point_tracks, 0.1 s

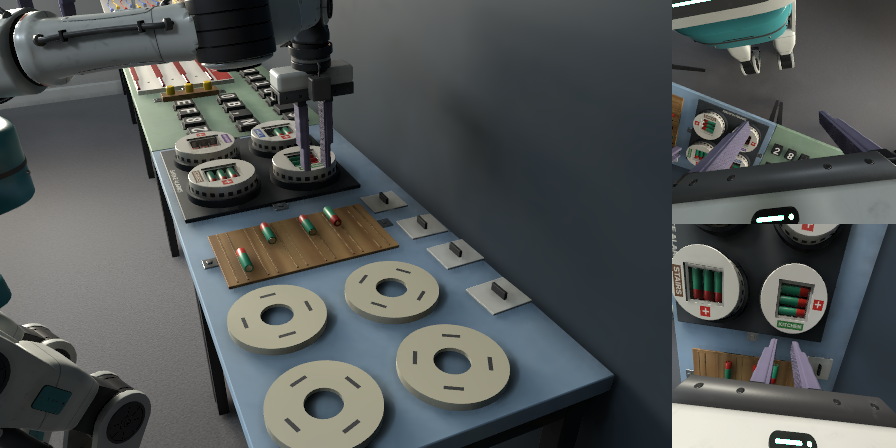R -36 -111 1017, 2 86 51, 92 -22 32, 26. L -520 -373 1049, 2 86 50, -81 -28 52, 128. Base. Camera 483, -2 -86 -51
0: (311.7, 93.2, 0.956)
1: (302.4, 162.1, 1.010)
2: (326.8, 157.4, 1.024)
10: (28.8, -56.1, 0.989)
11: (26.1, 13.3, 1.087)
12: (71.3, 21.3, 1.011)
base: (0.000, 0.000, 0.000)

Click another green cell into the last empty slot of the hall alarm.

0: (320.4, 108.5, 0.920)
1: (310.2, 179.3, 0.973)
2: (335.4, 174.2, 0.988)
10: (28.7, -56.1, 0.989)
11: (26.1, 13.3, 1.088)
12: (71.3, 21.3, 1.011)
